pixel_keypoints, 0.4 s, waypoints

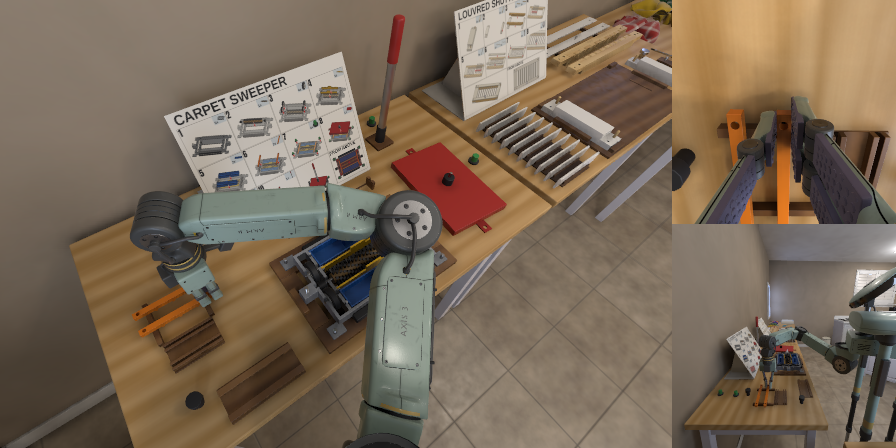R -261 139 705, -2 57 82, 58 67 -46, 11. Base. Camera 694, 2 -57 -82

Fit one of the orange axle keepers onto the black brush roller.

R351542444368580450374593455 B500500500
